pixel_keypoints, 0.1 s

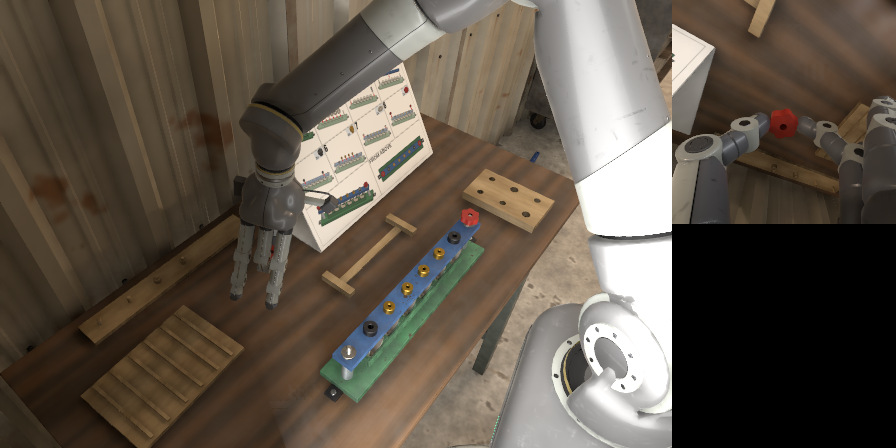R -113 47 941, -11 69 71, -21 68 -70, 28, tips 0 -28 175, 30 103 173, 0 24 177, -30 102 174. Base. Camera 816, 2 -70 -72

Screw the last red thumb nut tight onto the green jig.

R453482459451548456448570465t500511497i500506495m500485495r500506496 B500500500
